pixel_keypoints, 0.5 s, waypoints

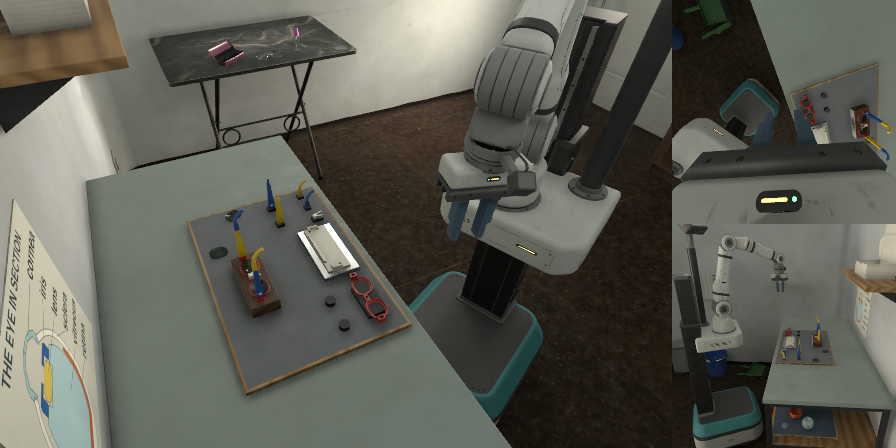R 191 8 652, -5 76 65, -98 9 -18, 28. Base. Camera 741, 0 -74 -67

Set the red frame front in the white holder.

R622402573617518520586506551
